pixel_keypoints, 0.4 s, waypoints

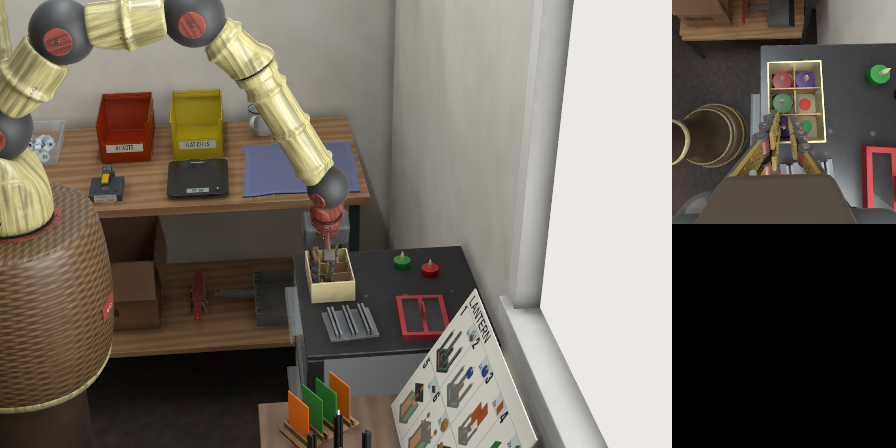R -29 98 2253, -5 60 80, 99 -7 12, 13. Camera 1255, 0 -87 -49

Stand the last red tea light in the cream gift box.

R501495499494547500509547498
